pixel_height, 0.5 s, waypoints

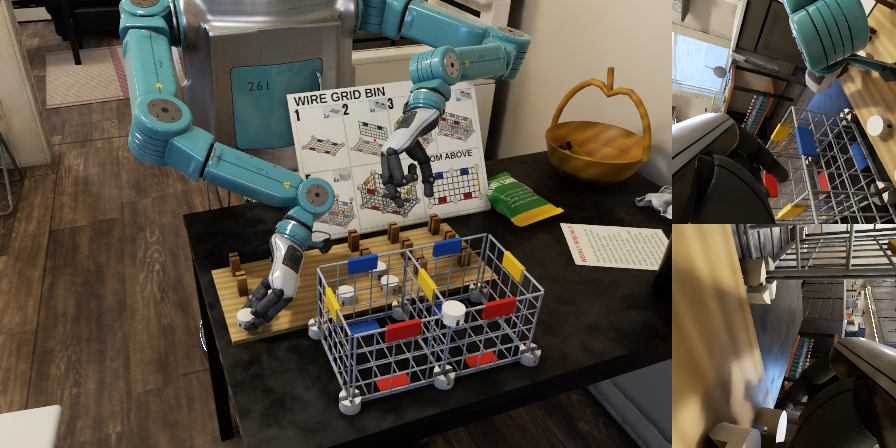R -140 654 732, -68 70 -20, 21 -7 -98, 15, tips 16 25 125, 15 68 126, 6 44 73. L 131 483 838, 25 86 -44, 78 9 62, 33, tips 15 -14 124, 15 -80 125, 7 -44 74. Camera 681, 0 54 84, 100 0 0

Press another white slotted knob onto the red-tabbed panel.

R248306045500502500485t501516496i502483496m500500494 L412195197500500500501t500500500i500500500m500500500
